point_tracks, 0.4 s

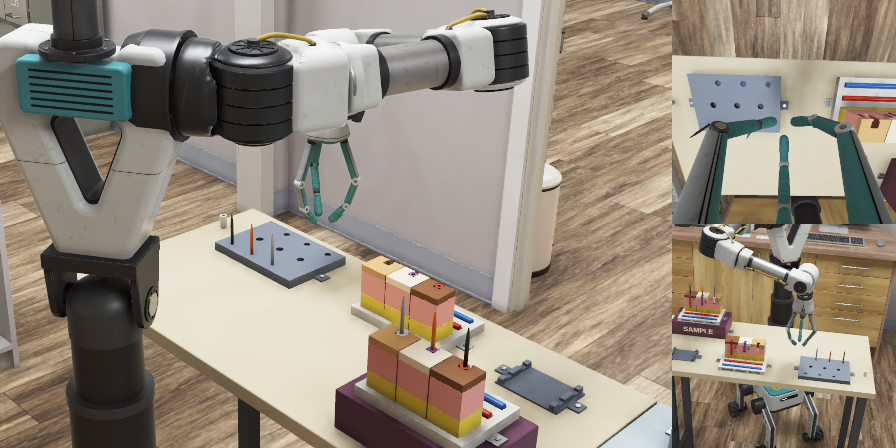R -25 -17 1855, -5 92 40, 28 39 -88, 25, tips 0 -19 200, 16 9 199, -17 10 200. Base. Camera 902, 3 -90 -42
0: (323.6, 149.6, 1.807)
1: (317.2, 208.8, 1.874)
2: (324.2, 218.6, 1.835)
3: (0.000, -0.019, 0.200)
4: (0.016, 0.009, 0.199)
5: (-0.017, 0.010, 0.200)
base: (0.000, 0.000, 0.000)

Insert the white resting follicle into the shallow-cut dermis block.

0: (269.1, 128.3, 1.896)
1: (265.4, 184.7, 1.966)
2: (271.2, 194.4, 1.925)
3: (0.000, -0.020, 0.200)
4: (0.017, 0.010, 0.199)
5: (-0.018, 0.010, 0.200)
